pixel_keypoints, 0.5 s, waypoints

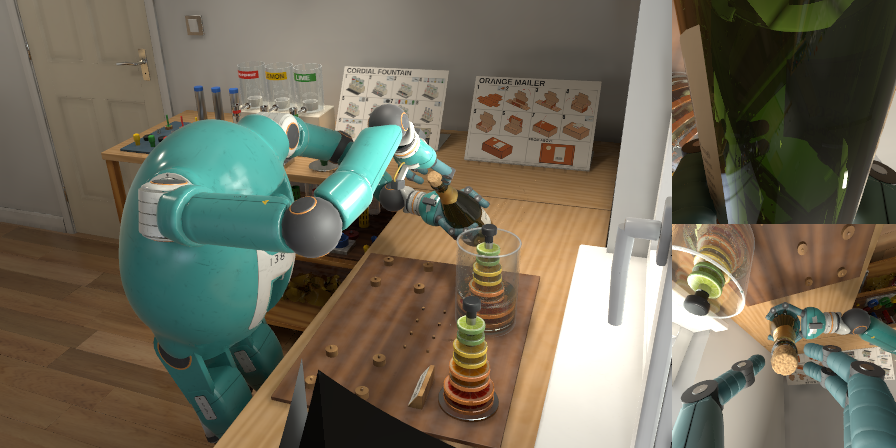R 205 -99 1412, 47 36 81, -80 -22 56, 42, tips 0 -30 145, 12 30 146, -12 29 146. L 333 -14 1562, 80 23 -55, 38 -91 18, 43, tips 0 36 143, 12 -25 142, -12 -24 142. Base. Camera 880, -6 -89 -44

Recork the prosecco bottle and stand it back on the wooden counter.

R572388493605430495582423492t500500500i500500500m500501500 L595472501644475500637503502t500458484i500525493m500525492 B500500500
